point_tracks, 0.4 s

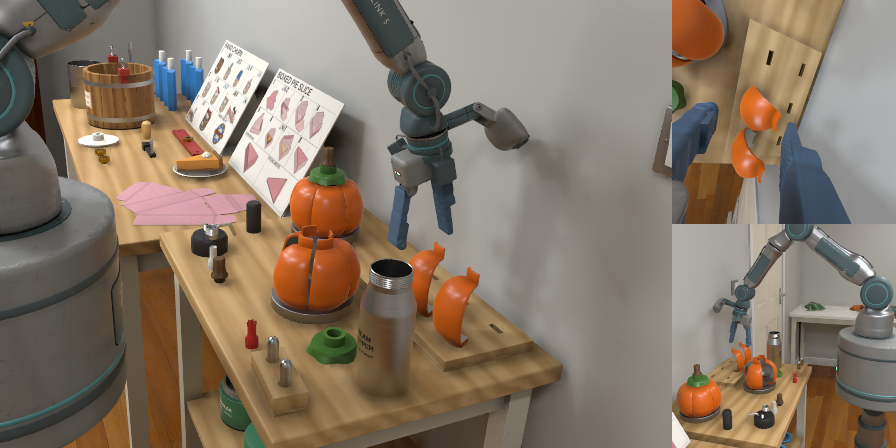R 175 3 1147, 22 84 50, 88 -39 26, 75. Base. Camera 622, 5 -92 -40
0: (430.5, 160.7, 1.086)
1: (416.5, 236.3, 1.134)
2: (465.3, 214.0, 1.159)
base: (0.000, 0.000, 0.000)

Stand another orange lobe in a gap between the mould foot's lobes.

0: (430.4, 164.4, 1.090)
1: (416.5, 239.6, 1.138)
2: (465.0, 217.3, 1.163)
